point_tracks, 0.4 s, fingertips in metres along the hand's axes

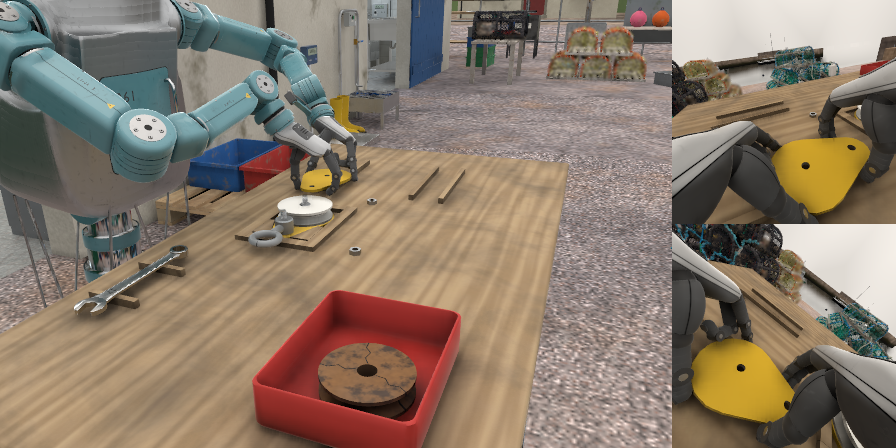R -42 -80 1197, 6 88 47, 93 12 -35, 60, tips 15 7 124, 21 84 126, 5 81 125. L -9 -112 1280, -19 97 -16, -93 -12 34, 66, tips 15 8 124, 15 -101 125, 6 -44 74. Base. Camera 1243, -2 -93 -37
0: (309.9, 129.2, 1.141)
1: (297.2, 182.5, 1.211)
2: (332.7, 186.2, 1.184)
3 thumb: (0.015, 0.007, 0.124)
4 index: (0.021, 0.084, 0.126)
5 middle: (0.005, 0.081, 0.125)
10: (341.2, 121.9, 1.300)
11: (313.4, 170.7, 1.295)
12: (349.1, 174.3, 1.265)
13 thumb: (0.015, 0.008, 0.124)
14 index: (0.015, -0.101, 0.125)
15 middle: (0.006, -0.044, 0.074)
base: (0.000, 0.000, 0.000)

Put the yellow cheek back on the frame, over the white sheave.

0: (309.9, 129.3, 1.141)
1: (301.2, 183.0, 1.209)
2: (328.4, 185.9, 1.187)
3 thumb: (0.016, 0.017, 0.125)
4 index: (0.021, 0.075, 0.125)
5 middle: (0.005, 0.077, 0.124)
10: (341.2, 121.8, 1.300)
11: (317.2, 171.1, 1.292)
12: (345.3, 173.9, 1.268)
13 thumb: (0.015, 0.004, 0.124)
14 index: (0.015, -0.097, 0.125)
